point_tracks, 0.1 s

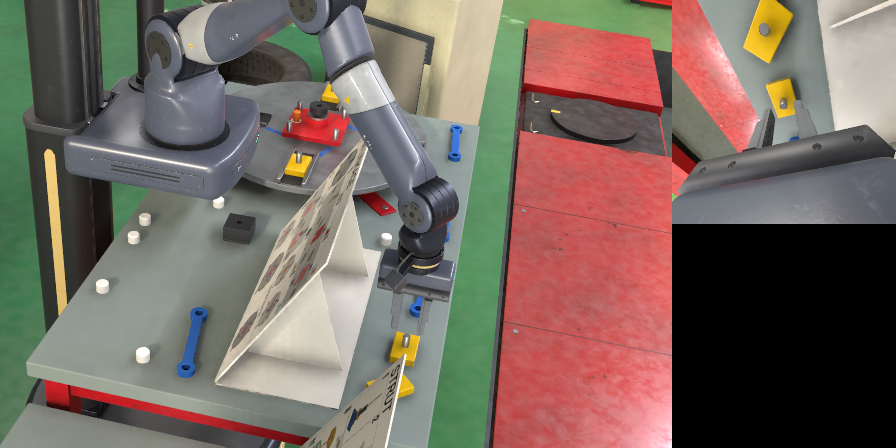R 115 157 1490, -9 82 56, -97 -19 14, 30. Base. Camera 1011, 9 -83 -56
0: (417.7, 261.5, 1.423)
1: (423.1, 325.4, 1.487)
2: (392.0, 318.7, 1.494)
base: (0.000, 0.000, 0.000)

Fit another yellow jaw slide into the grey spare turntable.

0: (416.0, 273.2, 1.436)
1: (421.4, 335.9, 1.500)
2: (390.5, 329.3, 1.507)
